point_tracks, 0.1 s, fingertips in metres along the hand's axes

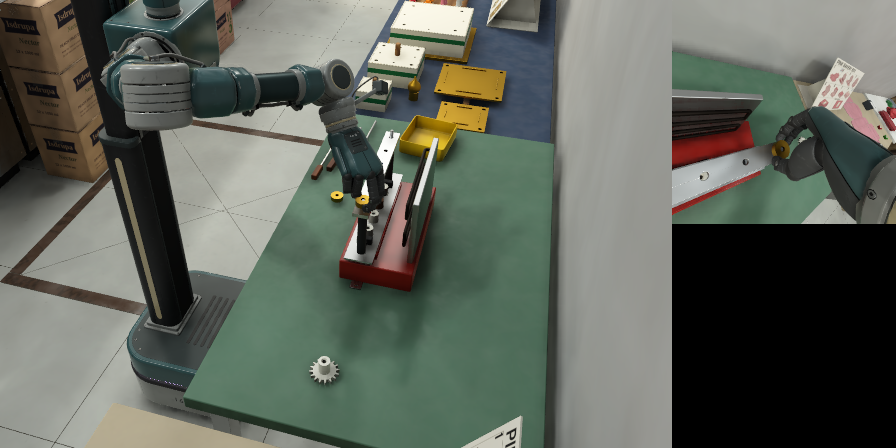R 52 -47 1168, -1 78 63, 51 54 -66, 22, tips 15 28 124, 24 64 125, 7 66 125, -10 42 56, -22 41 52. Base. Camera 918, 1 -76 -65
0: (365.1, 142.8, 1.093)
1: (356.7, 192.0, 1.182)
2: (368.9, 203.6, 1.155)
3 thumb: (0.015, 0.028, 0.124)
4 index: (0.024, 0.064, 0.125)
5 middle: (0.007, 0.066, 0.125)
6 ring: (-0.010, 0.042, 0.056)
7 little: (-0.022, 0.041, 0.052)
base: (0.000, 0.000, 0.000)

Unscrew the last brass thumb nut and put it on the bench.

0: (364.4, 143.1, 1.092)
1: (356.2, 195.7, 1.173)
2: (369.0, 200.2, 1.162)
3 thumb: (0.017, 0.047, 0.119)
4 index: (0.022, 0.054, 0.122)
5 middle: (0.006, 0.057, 0.122)
6 ring: (-0.010, 0.044, 0.055)
7 little: (-0.021, 0.042, 0.051)
